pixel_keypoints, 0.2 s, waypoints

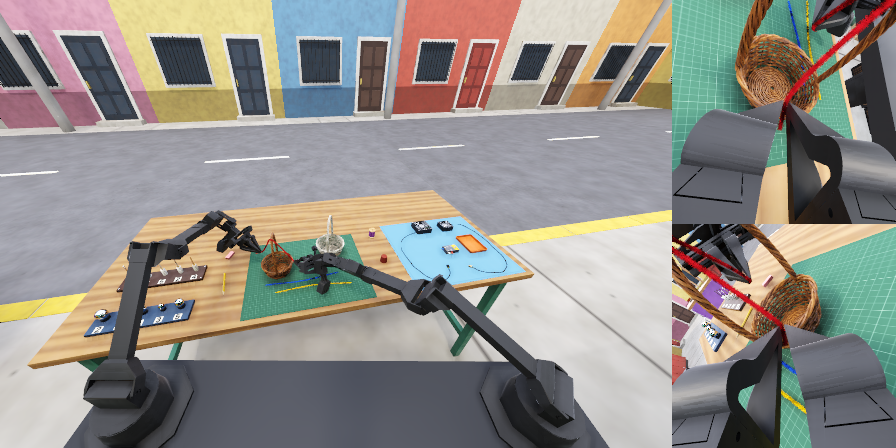R -156 152 888, -84 7 53, 53 -9 85, 4. L -321 111 920, 72 67 17, -8 33 -94, 5. Camera 1523, 0 -82 -58

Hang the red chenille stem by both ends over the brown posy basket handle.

R484552494458552499460550487 L398509502420539507422537495
